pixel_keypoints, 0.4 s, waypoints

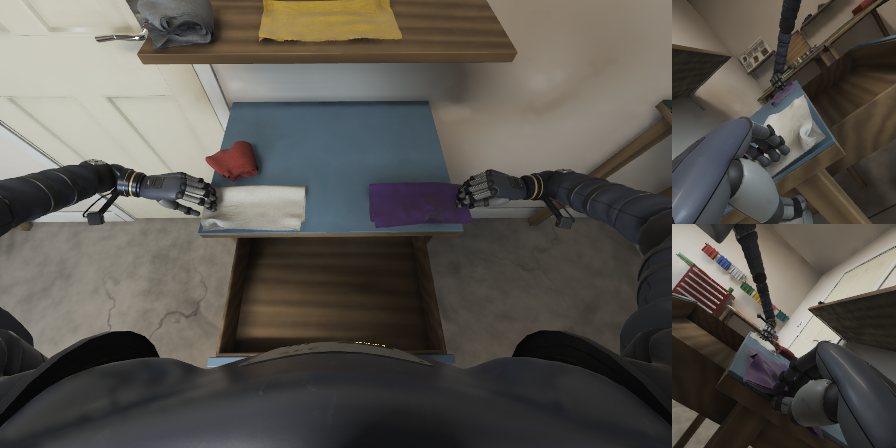R 328 -49 669, -71 34 62, -70 -33 -63, 0, tips 15 42 125, 21 59 125, 4 55 127, -13 52 122, -28 51 109. L -346 -38 676, 49 41 77, -87 24 43, 50, tips 15 -14 125, 21 -79 125, 4 -79 125, -12 -80 122, -27 -82 109. Base. Head 0 62. Camera 1376, 0 -47 -88

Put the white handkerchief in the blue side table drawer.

R678441503627473503624469503t501516494i500493498m501493497r500499499l500500500 L313451539361486516370472505t500500500i500500500m500500501r500500500l500500500 B500500500 E500499
